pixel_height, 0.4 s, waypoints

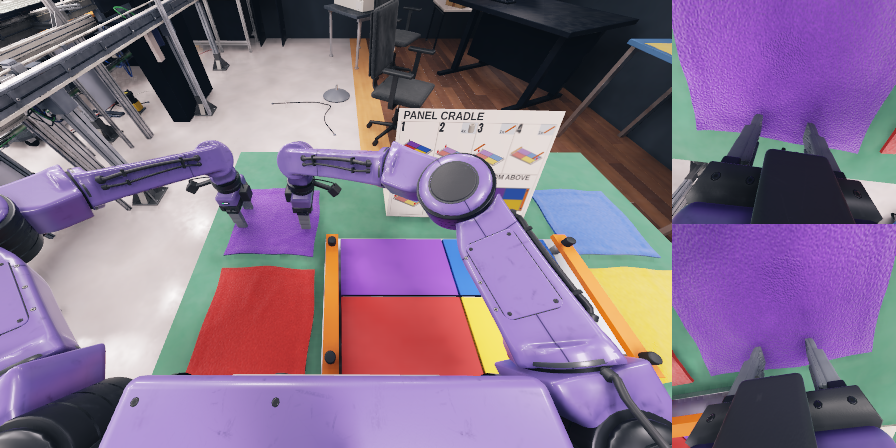R -88 538 414, 0 100 0, 3 0 100, 59. L -277 539 421, 0 100 0, -3 0 -100, 59. Base. Head 0 54. Camera 561, 0 81 58, 100 0 0

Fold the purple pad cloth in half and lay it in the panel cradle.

R306217016500500500500 L244215016500500500500 B500500500
